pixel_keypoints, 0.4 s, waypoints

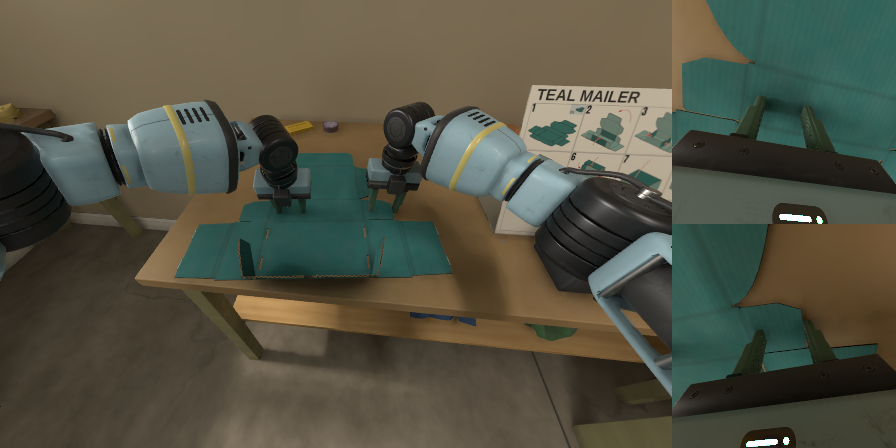R 116 -43 609, -9 67 74, 100 4 8, 50. L -110 -38 604, -1 47 89, 100 -2 2, 48. Base. Head 0 48. Camera 438, 0 -67 -74

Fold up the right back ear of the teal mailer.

R554403481528466483554468484 L446434515469479512441479512 B500500500
